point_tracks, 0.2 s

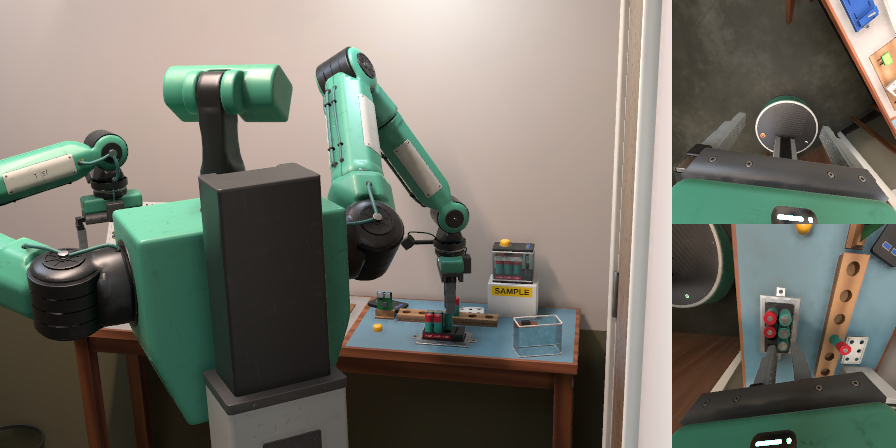R 250 178 1961, 4 96 28, 2 -28 96, 21. L -429 59 1758, 4 96 28, 91 -15 38, 110. Camera 806, -5 -96 -28
0: (448.7, 252.2, 1.927)
1: (449.9, 307.7, 1.941)
2: (448.0, 300.8, 1.980)
10: (109.7, 193.8, 1.725)
11: (149.5, 247.5, 1.783)
12: (83.1, 258.4, 1.733)

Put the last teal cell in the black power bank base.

0: (449.7, 238.1, 1.934)
1: (450.5, 294.2, 1.943)
2: (449.3, 286.2, 1.991)
10: (109.5, 193.8, 1.725)
11: (149.2, 247.5, 1.783)
12: (82.8, 258.5, 1.733)
